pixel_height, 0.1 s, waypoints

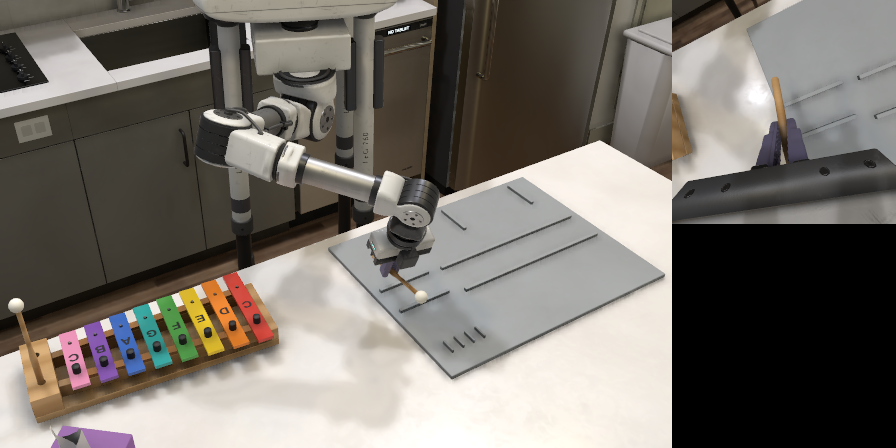R 101 940 1149, -15 92 35, 93 2 36, 10. Base. Camera 1041, 0 59 81, 100 0 0

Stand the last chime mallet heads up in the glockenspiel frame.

R352267120477514494490 B500499500
